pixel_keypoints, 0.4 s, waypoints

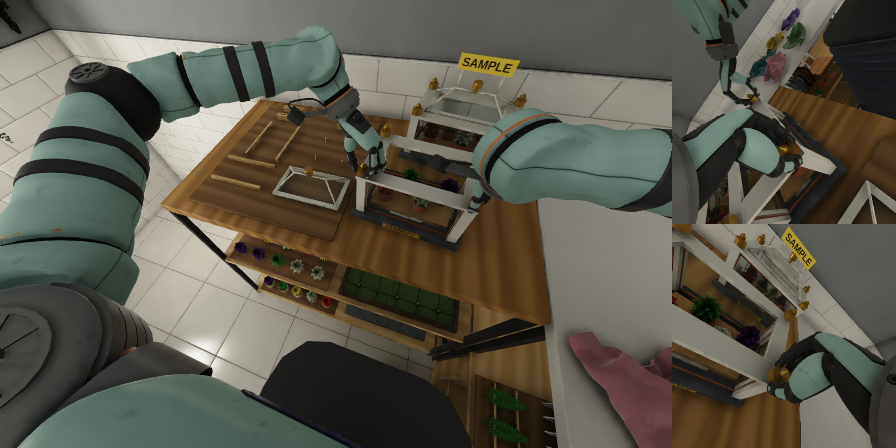R 254 -40 421, 6 55 84, 67 -64 38, 18, tips 12 24 104, 18 55 105, 3 54 104. L 55 -114 484, 6 55 84, -83 -44 34, 17, tips 16 -26 104, 21 -54 106, 5 -56 105. Base. Head 20 47. Camera 494, -6 -55 -83

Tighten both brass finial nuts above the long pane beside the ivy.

R677384499643480486636452509t500498500i500502500m500502500 L529336501516418488536415514t500502500i500498500m500498500 B500500500 E499500
